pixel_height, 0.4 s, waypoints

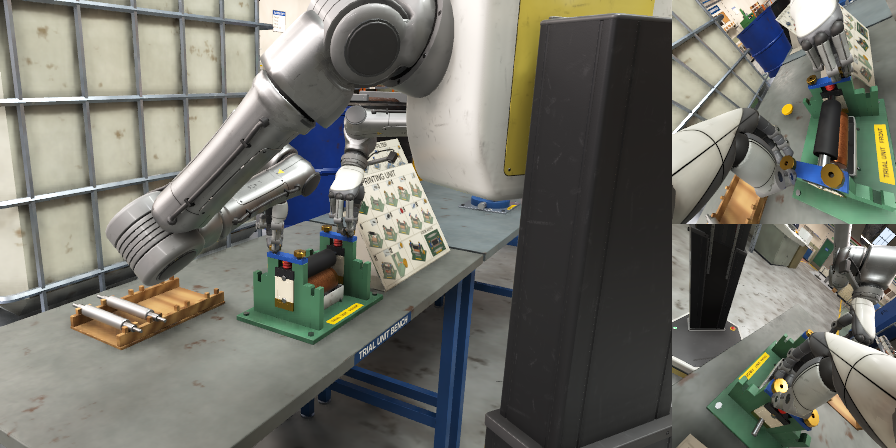R 40 361 1298, 2 100 1, -39 1 -92, 17, tips 16 34 134, 26 67 135, 6 66 134, -11 44 66. L -123 361 1165, -1 100 -1, 15 -1 -99, 17, tips 16 -33 134, 25 -66 135, 6 -65 134, -11 -43 66. Base. Camera 539, 1 26 97, 100 -2 0

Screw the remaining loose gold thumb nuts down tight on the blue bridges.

R349228179500610501485t502526490i498488496m500491496r500501495 L274242180499609499485t503469488i497515494m500512495r500499495 B500500500
